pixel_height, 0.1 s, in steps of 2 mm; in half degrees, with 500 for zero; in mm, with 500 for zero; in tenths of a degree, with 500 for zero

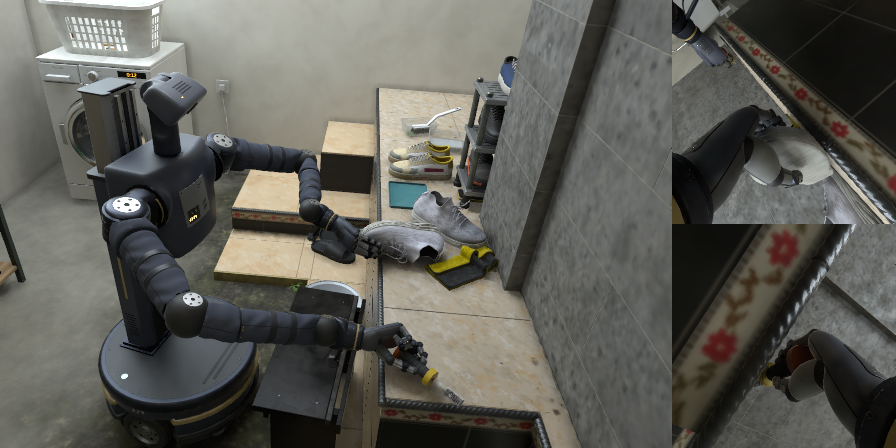R 233 850 785, 70 9 -71, 71 1 71, 15, tips 15 31 124, 25 62 126, 6 59 125, -10 43 56, -22 42 51. L 170 848 1270, 96 17 23, -19 -24 95, 74, tips 15 -3 124, 21 -92 125, 4 -92 125, -12 -92 122, -28 -94 107. Base. Camera 1564, 3 53 85, 100 -6 0

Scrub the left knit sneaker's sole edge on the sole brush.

R416365357500500500486t504534485i496477490m500484491r500500500l500500500 L374242358500500500501t500501500i500500500m500500500r500500500l500500500 B500500500
